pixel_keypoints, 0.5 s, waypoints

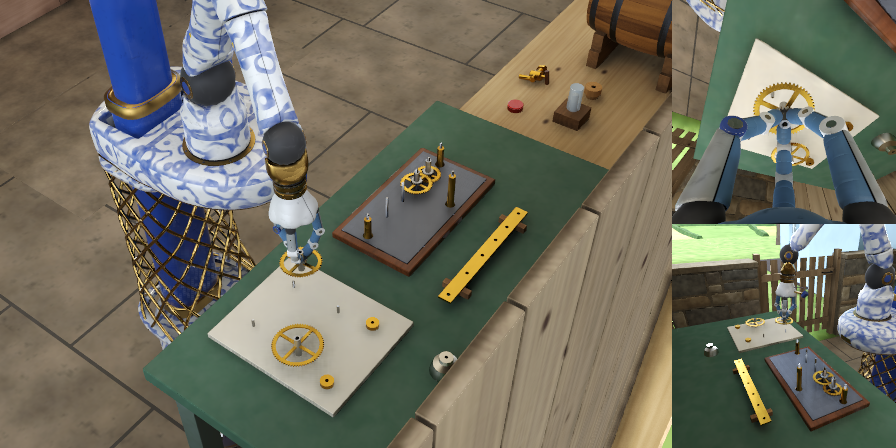R -69 53 1610, 8 76 65, 79 35 -51, 7, tips 0 -11 146, 10 6 146, -11 6 146. Base. Camera 2094, -4 -71 -70

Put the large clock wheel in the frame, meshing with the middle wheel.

R512387540535465518542465517t500510495i486494492m513493493 B500500500
